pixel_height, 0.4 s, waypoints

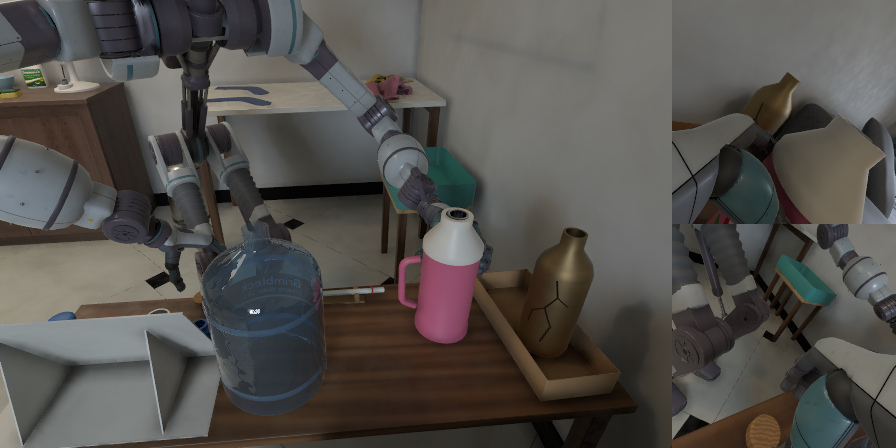R -357 591 786, 1 100 0, 73 -1 68, 77, tips 22 9 153, 30 107 155, 6 106 155. L 249 510 727, -30 33 -89, -95 0 32, 111, tips 22 11 153, 29 -120 155, 5 -120 155. Camera 696, -1 50 87, 100 2 0

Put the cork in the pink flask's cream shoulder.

R199277099500500500493t500505500i499497500m500496500 L451257185500500500485t500466505i500527502m500514500
